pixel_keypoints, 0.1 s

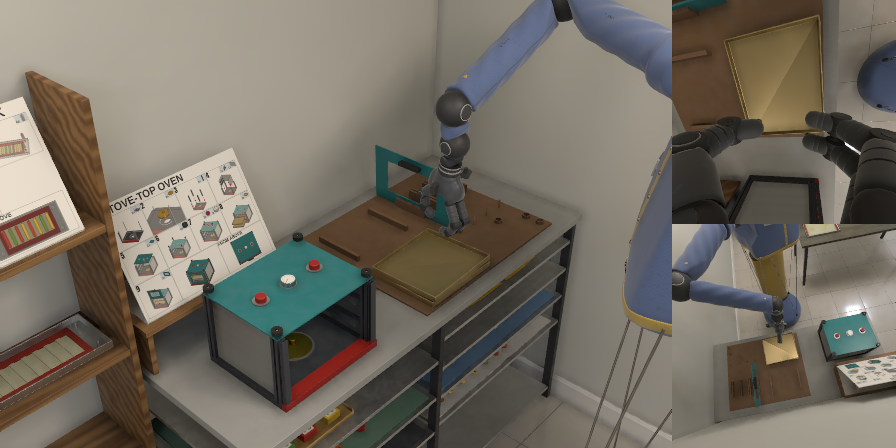R 278 -1 2298, -8 76 65, 57 56 -59, 47, tips 0 -36 159, 15 34 160, -15 34 160. Base. Camera 1440, -2 -84 -54

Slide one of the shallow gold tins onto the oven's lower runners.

R608446500594489499608507501t500500500i500500500m500500500 B463460534
